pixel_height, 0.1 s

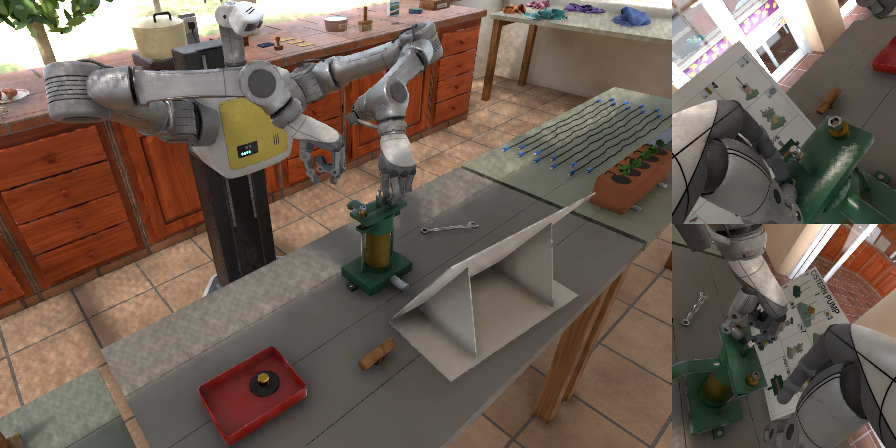R -37 458 832, 0 100 0, 100 0 -8, 11, tips 15 31 134, 16 70 135, 7 47 80, -11 43 71. L 107 554 896, -8 100 -3, -29 1 96, 0, tips 18 -40 122, 19 -63 124, 7 -47 72, -11 -45 64. Base. Camera 765, -2 57 82, 100 3 0

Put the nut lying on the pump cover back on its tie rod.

R324177308500500500501t500499499i500501500m500500500r500500499 L388197216500500500501t500497499i500502499m500500501r500501500 B500500500
